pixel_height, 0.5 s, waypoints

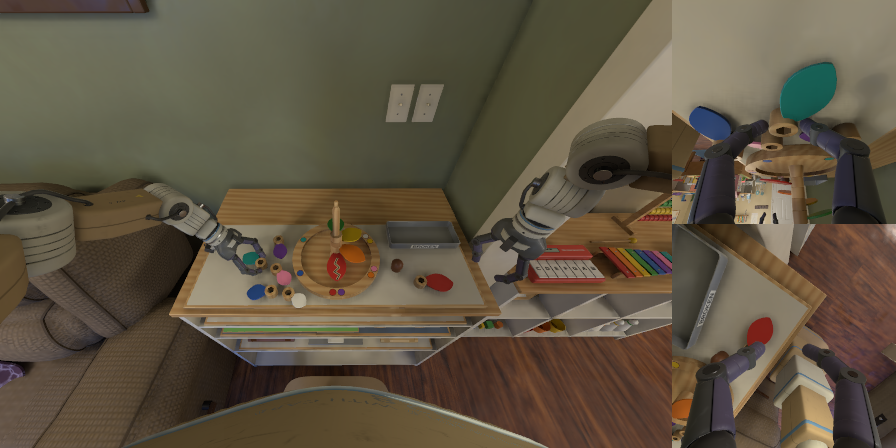R 364 471 274, 0 100 0, 52 0 -86, 43, tips 0 -30 146, 0 29 147. L -236 602 368, 50 86 0, 0 0 100, 36, tips 0 27 146, 0 -26 146. Base. Head 0 49. Camera 634, 0 75 66, 100 0 0

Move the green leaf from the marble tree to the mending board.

R487266163500500500501t500500500i500500500 L259261033500500500507t500504500i500496500 B500500500 E500500
